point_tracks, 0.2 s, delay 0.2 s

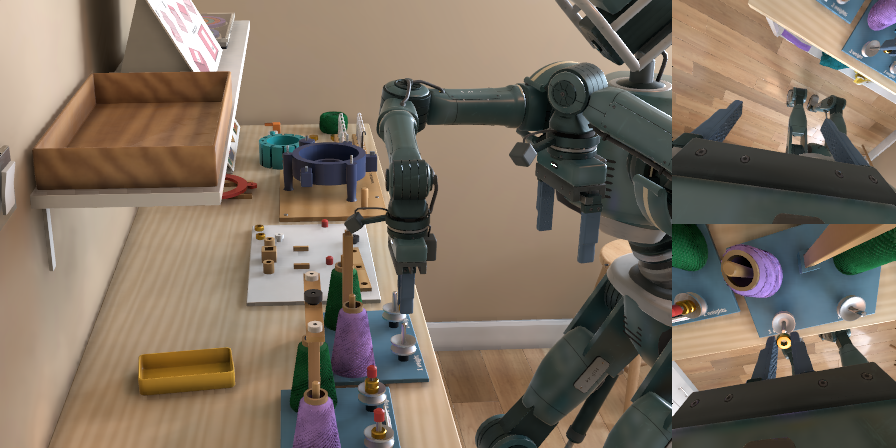R 112 126 1641, 0 93 36, -7 -36 93, 19. L 315 18 1402, 0 93 36, -27 -35 90, 110. Base. Camera 830, 0 -93 -36
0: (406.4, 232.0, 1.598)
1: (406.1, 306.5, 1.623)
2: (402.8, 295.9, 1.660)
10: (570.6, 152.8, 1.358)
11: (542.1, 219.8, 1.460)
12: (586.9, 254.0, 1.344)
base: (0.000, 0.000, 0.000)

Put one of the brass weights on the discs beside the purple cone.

0: (405.7, 242.1, 1.604)
1: (405.0, 315.1, 1.633)
2: (402.4, 306.3, 1.662)
